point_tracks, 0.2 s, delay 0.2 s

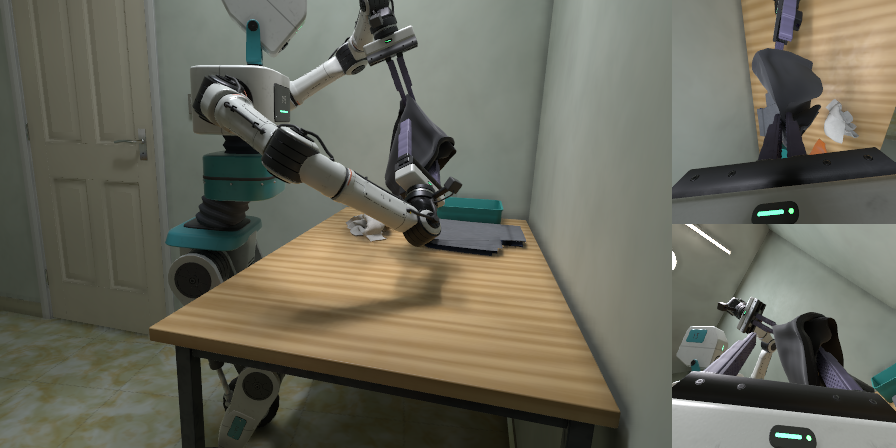R 197 -196 1052, 10 -79 60, 65 51 56, 101. L 188 -318 1149, 35 92 14, -92 32 23, 8. Base. Camera 1120, 2 -98 -22
0: (419.2, 176.9, 0.980)
1: (403.7, 123.5, 1.018)
2: (432.1, 155.0, 1.086)
10: (392.3, 53.8, 1.132)
11: (402.7, 101.5, 1.152)
12: (413.1, 97.4, 1.146)
base: (0.000, 0.000, 0.000)

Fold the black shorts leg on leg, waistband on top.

0: (416.6, 175.7, 0.986)
1: (398.9, 123.1, 1.025)
2: (431.5, 153.0, 1.090)
10: (392.1, 53.6, 1.132)
11: (403.1, 101.0, 1.152)
12: (412.4, 97.3, 1.146)
